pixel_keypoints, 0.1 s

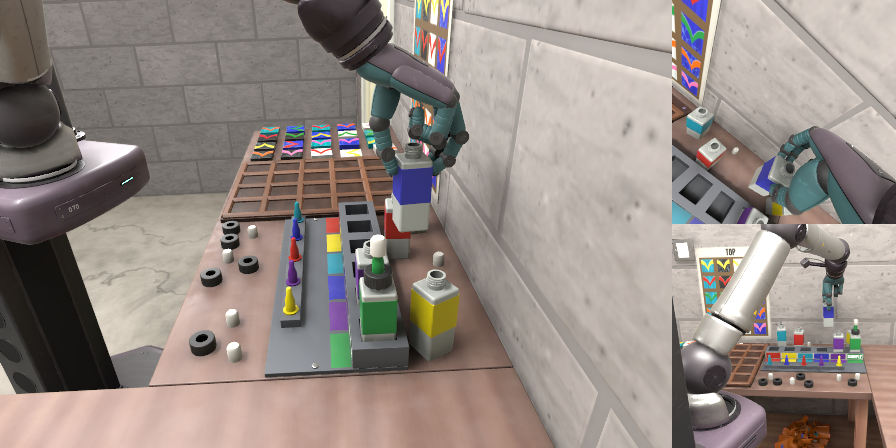R 88 -69 520, 4 88 47, 99 -10 9, 31, tips 15 24 124, 24 69 125, 7 70 125, -9 41 57, -21 40 52. Base. Camera 370, -4 -88 -47

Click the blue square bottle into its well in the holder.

R541280559525435556554433549t501519495i499490498m500491497r499501499l500501499
